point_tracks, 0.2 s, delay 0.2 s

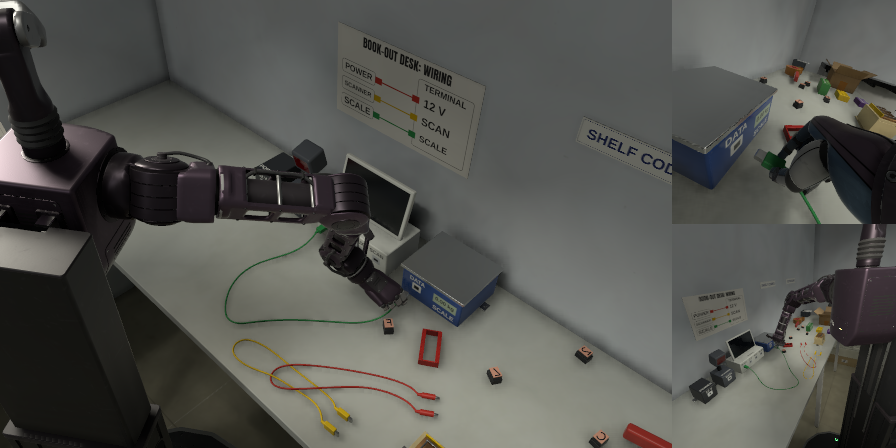R 141 173 1427, 36 49 79, 69 43 -58, 5, tips 13 28 104, 13 52 105, 6 38 53, -8 35 47, -18 35 43. Base. Camera 1139, 1 -74 -68
0: (380.7, 276.1, 1.331)
1: (392.4, 295.7, 1.434)
2: (400.5, 301.1, 1.419)
3: (0.013, 0.028, 0.104)
4: (0.013, 0.052, 0.105)
5: (0.006, 0.038, 0.053)
6: (-0.008, 0.035, 0.047)
7: (-0.018, 0.035, 0.043)
base: (0.000, 0.000, 0.000)

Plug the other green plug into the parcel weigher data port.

0: (392.8, 270.5, 1.341)
1: (399.9, 293.0, 1.442)
2: (406.7, 297.2, 1.432)
3: (0.014, 0.049, 0.096)
4: (0.017, 0.032, 0.097)
5: (0.005, 0.038, 0.053)
